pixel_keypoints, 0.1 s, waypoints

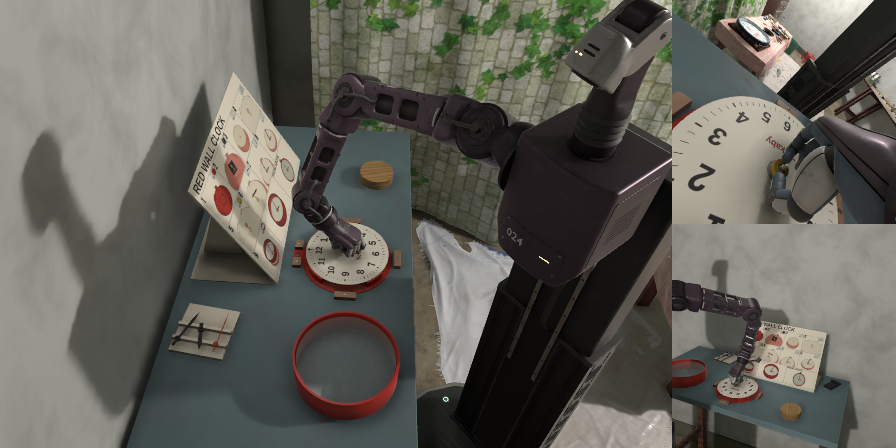R 28 69 1419, -1 70 72, 97 17 -16, 7, tips 15 25 90, 15 52 91, 6 37 57, -8 34 51, -17 33 47. Base. Camera 1092, 1 -70 -72

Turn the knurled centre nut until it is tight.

R510490500507538502513544499t500506498i501493497m500500498r500500500l500500499 B500500500
